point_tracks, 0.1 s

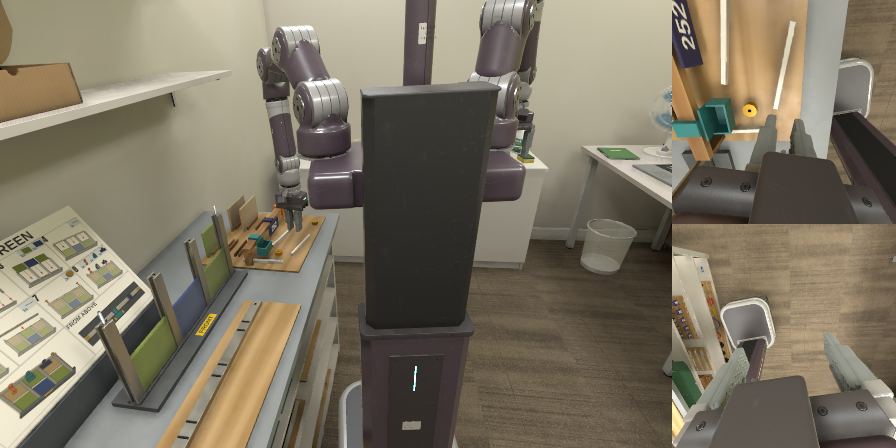R 520 -216 1104, 5 88 46, 100 -4 -3, 94. L -138 8 1217, 5 89 46, 93 13 -35, 20. Base. Camera 683, -5 -88 -47
0: (513.2, 111.4, 1.048)
1: (487.3, 152.8, 1.105)
2: (525.2, 151.0, 1.103)
10: (289.9, 192.3, 1.162)
11: (299.1, 226.3, 1.210)
12: (288.5, 224.7, 1.224)
base: (0.000, 0.000, 0.000)

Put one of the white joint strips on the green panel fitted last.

0: (513.1, 111.3, 1.048)
1: (487.2, 152.8, 1.105)
2: (525.1, 151.0, 1.102)
10: (291.2, 193.2, 1.193)
11: (300.1, 226.3, 1.241)
12: (289.8, 224.6, 1.256)
